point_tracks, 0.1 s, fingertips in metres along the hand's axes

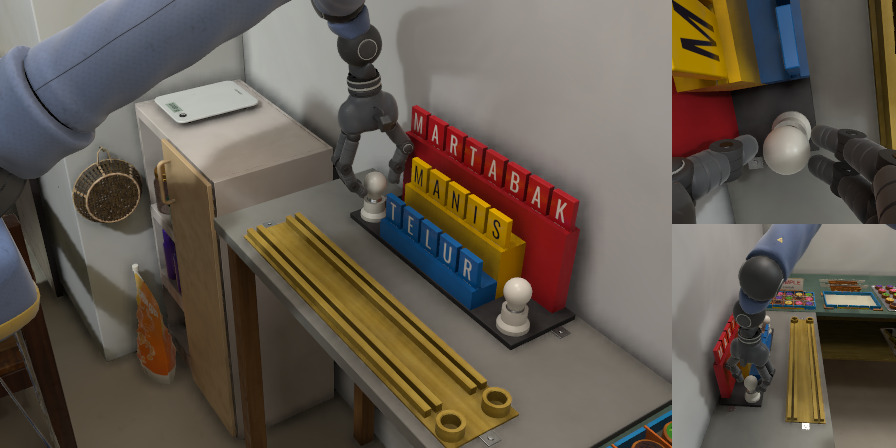R 75 -85 1516, 13 84 52, -94 28 -21, 47, tips 0 -36 177, 15 34 178, -15 34 178. Camera 841, 0 -84 -54
0: (367.7, 119.4, 1.454)
1: (391.2, 172.8, 1.523)
2: (358.2, 182.3, 1.509)
3 thumb: (0.000, -0.036, 0.177)
4 index: (0.015, 0.034, 0.178)
5 middle: (-0.015, 0.034, 0.178)

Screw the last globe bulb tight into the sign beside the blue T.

0: (368.2, 121.4, 1.448)
1: (387.2, 169.9, 1.533)
2: (362.1, 185.7, 1.500)
3 thumb: (0.000, -0.035, 0.177)
